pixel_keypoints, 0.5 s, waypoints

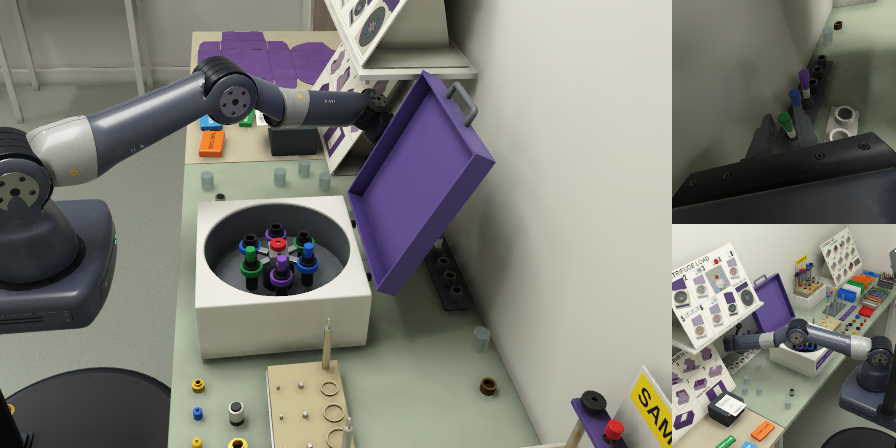R 186 -52 1236, 53 82 -21, -77 35 -54, 28. Base. Camera 792, 6 -79 -61

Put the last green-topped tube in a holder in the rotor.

R559388499596456496586464504 B500500500
